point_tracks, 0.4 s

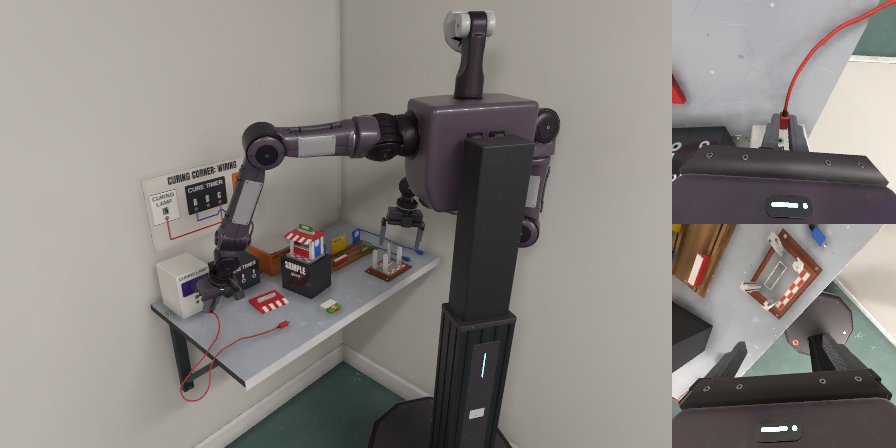R 214 65 1536, -12 91 39, 99 10 8, 110. L -383 253 1377, -38 75 54, -68 17 -72, 12. Base. Camera 828, -1 -92 -40
0: (404.8, 209.3, 1.489)
1: (379.3, 240.3, 1.531)
2: (417.1, 244.1, 1.541)
10: (218.0, 279.3, 1.312)
11: (203.7, 308.0, 1.365)
12: (212.9, 304.9, 1.388)
base: (0.000, 0.000, 0.000)

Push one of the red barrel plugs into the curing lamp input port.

0: (404.8, 209.3, 1.489)
1: (379.4, 240.3, 1.531)
2: (417.1, 244.1, 1.541)
10: (216.6, 278.2, 1.317)
11: (204.2, 306.4, 1.374)
12: (209.9, 304.4, 1.389)
